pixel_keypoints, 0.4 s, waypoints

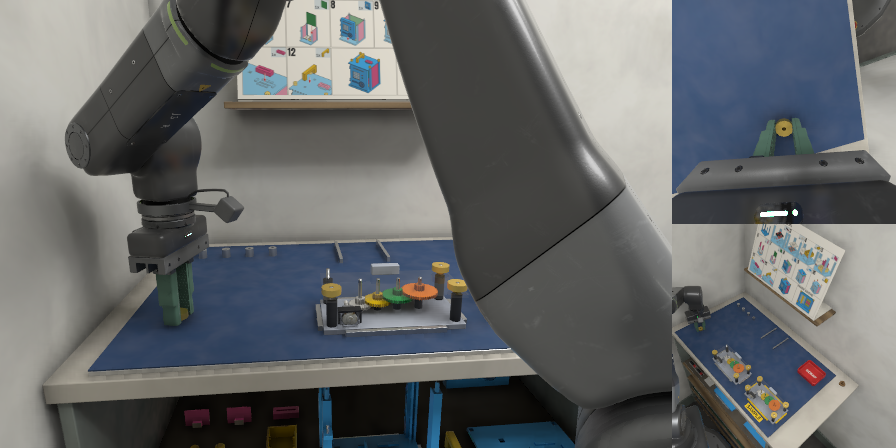R -211 116 559, 0 97 25, -17 24 -95, 22. Base. Camera 1074, 0 -97 -25

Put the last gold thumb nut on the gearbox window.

R340476495352602477345612514 B500500500
